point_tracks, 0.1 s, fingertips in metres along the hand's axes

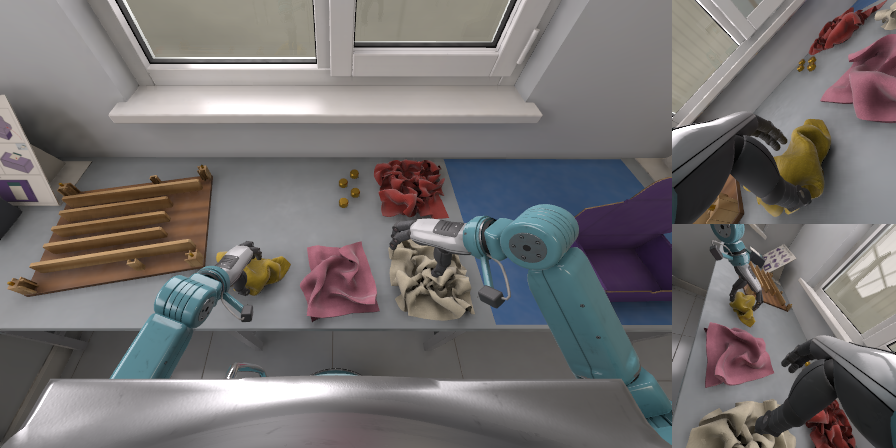R 158 66 536, -6 52 85, -76 -57 29, 80, tips 15 -1 125, 21 94 126, 4 94 125. L -205 119 650, 2 44 90, -14 89 -44, 72, tips 15 -4 124, 21 -90 125, 4 -90 125. Base. Head 0 56. Camera 1426, 0 -56 -83
0: (437.7, 225.6, 0.433)
1: (436.2, 272.0, 0.521)
2: (393.6, 241.4, 0.550)
3 thumb: (0.015, -0.001, 0.125)
4 index: (0.021, 0.094, 0.126)
5 middle: (0.004, 0.094, 0.125)
10: (232.3, 255.5, 0.542)
11: (244.7, 291.1, 0.630)
12: (255.3, 254.3, 0.669)
13 thumb: (0.015, -0.004, 0.124)
14 index: (0.021, -0.090, 0.125)
15 middle: (0.004, -0.090, 0.125)
base: (0.000, 0.000, 0.000)
head: (0.000, 0.981)

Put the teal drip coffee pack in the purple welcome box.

0: (437.8, 225.6, 0.433)
1: (436.2, 272.0, 0.521)
2: (393.6, 241.5, 0.550)
3 thumb: (0.015, 0.000, 0.125)
10: (228.2, 249.9, 0.521)
11: (241.7, 287.4, 0.609)
12: (252.8, 249.7, 0.649)
14 index: (0.021, -0.091, 0.125)
15 middle: (0.005, -0.091, 0.125)
